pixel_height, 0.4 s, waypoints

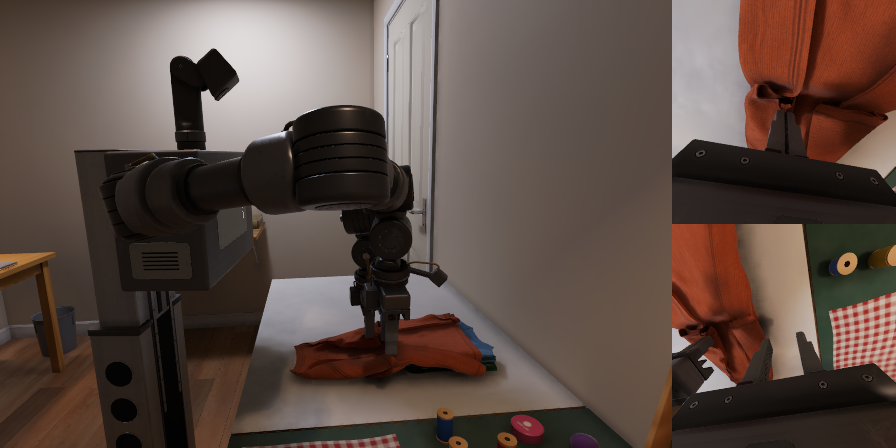R 91 342 642, 0 100 9, 7 9 -99, 35. L 71 415 827, 0 100 9, 8 9 -99, 2. Base. Camera 468, 0 18 98, 100 2 0

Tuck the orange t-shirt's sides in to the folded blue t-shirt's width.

R387339126 L364320076496505500498 B500500500
